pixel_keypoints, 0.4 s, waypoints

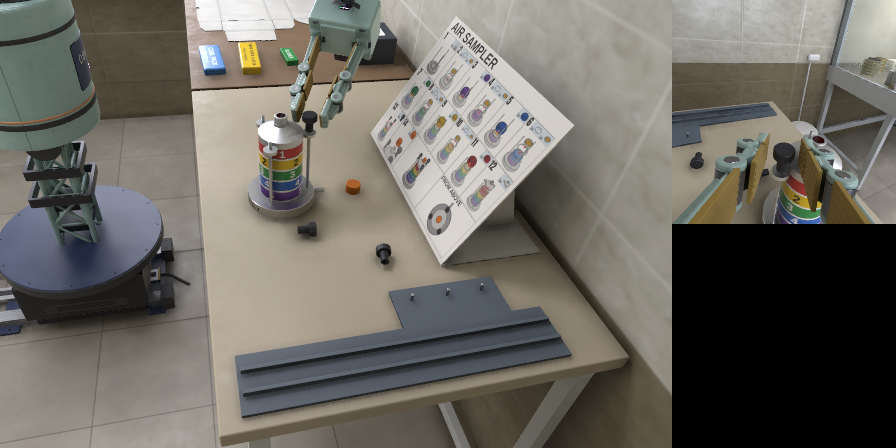R -40 -199 898, -28 87 -41, -96 -23 17, 38. Base. Camera 632, 7 -75 -66

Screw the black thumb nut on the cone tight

R491220424491330491459319491 B500500500
